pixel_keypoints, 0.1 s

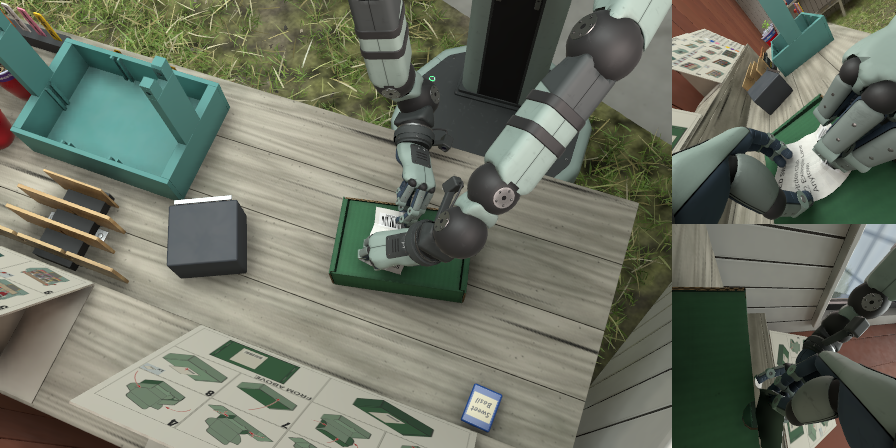R 109 -9 1094, -37 88 29, 29 41 -87, 0, tips 12 37 103, 20 45 105, 5 43 104, -8 36 47. L 88 46 1087, 11 25 96, 99 -3 -11, 40, tips 13 -12 105, 20 -66 105, 6 -64 104, -8 -34 56. Base. Camera 1111, -10 -36 -93

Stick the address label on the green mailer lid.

R598389501565487502569495502t500499500i499501500m500501500r500500500 L552518505576543504535544505t500499500i500499500m499497502r500499499 B500500500
